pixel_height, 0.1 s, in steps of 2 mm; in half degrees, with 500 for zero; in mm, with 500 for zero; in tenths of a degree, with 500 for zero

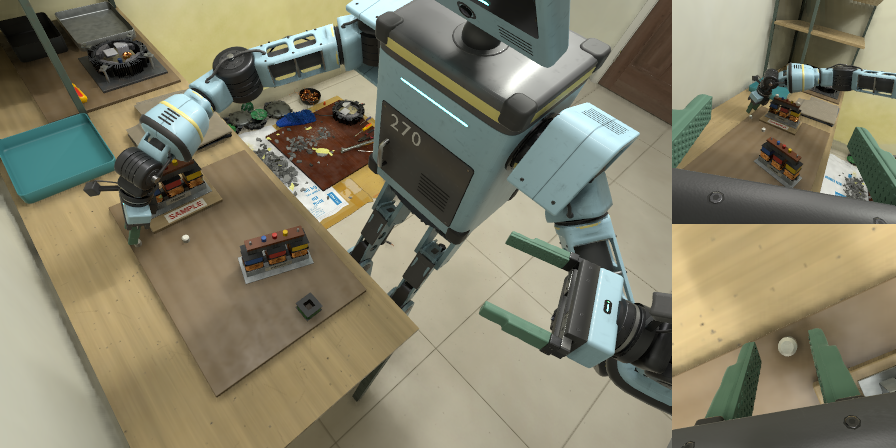R -424 823 534, -33 93 -17, -44 1 90, 40. L 252 403 229, -86 7 51, 51 1 86, 110. Base. Camera 1709, 8 81 58, 100 -10 0

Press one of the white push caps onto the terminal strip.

R130232443500500500500 L504274653 B500500500
